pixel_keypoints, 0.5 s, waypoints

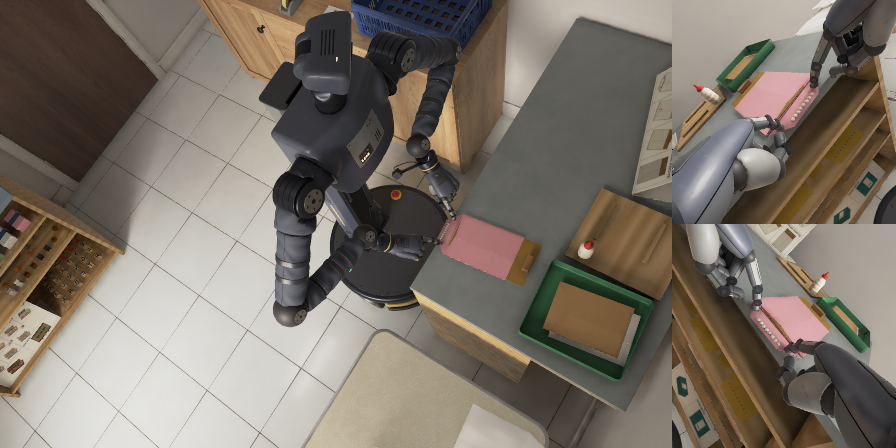R 261 80 1741, 41 33 85, 91 -7 -42, 0, tips 33 78 94, 30 117 118, 5 40 64, -10 37 58, -22 38 55. L 349 -72 1769, 30 44 85, -52 -67 53, 0, tips 33 -78 95, 29 -115 119, 5 -40 64, -10 -38 59, -22 -38 55. Base. Camera 2454, -25 -35 -90

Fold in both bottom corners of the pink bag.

R570522509576540510582540510t500500500i496465508m500500501r500500500l501500500 L601438515603462514607468515i500505502m500500500r500500500l500500500 B500500500
